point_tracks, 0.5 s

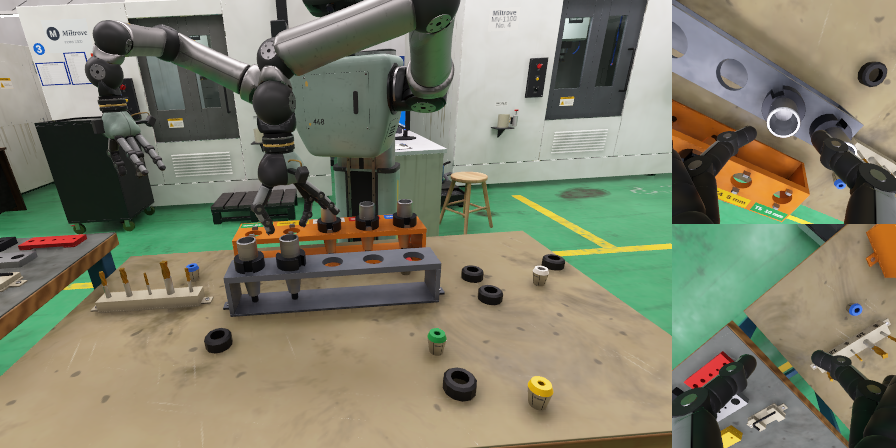R -531 -137 924, 5 93 35, 86 13 -48, 54, tips 0 -37 144, 23 102 129, 0 35 146, -23 101 131. L -101 -2 735, 5 93 36, -87 22 -45, 53, tips 0 36 145, 23 -102 129, 0 -35 147, -23 -102 129. Base. Camera 450, -5 -93 -36
0: (116.6, 121.6, 0.882)
1: (120.9, 168.9, 0.942)
2: (137.6, 170.7, 0.907)
3: (0.000, -0.037, 0.144)
4: (0.023, 0.102, 0.129)
5: (0.000, 0.035, 0.146)
6: (-0.023, 0.101, 0.131)
10: (279.8, 163.9, 0.692)
11: (268.8, 225.8, 0.719)
12: (302.0, 218.1, 0.752)
13: (0.000, 0.036, 0.145)
14: (0.023, -0.102, 0.129)
15: (0.000, -0.035, 0.147)
16: (-0.023, -0.102, 0.129)
base: (0.000, 0.000, 0.000)

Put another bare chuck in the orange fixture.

0: (116.5, 121.7, 0.882)
1: (120.7, 169.0, 0.942)
2: (137.6, 170.8, 0.906)
5: (0.000, 0.036, 0.146)
6: (-0.023, 0.103, 0.129)
10: (282.7, 186.4, 0.706)
11: (271.5, 246.1, 0.734)
12: (304.1, 237.6, 0.767)
13: (0.000, 0.037, 0.145)
14: (0.023, -0.103, 0.129)
16: (-0.023, -0.103, 0.129)
base: (0.000, 0.000, -0.001)
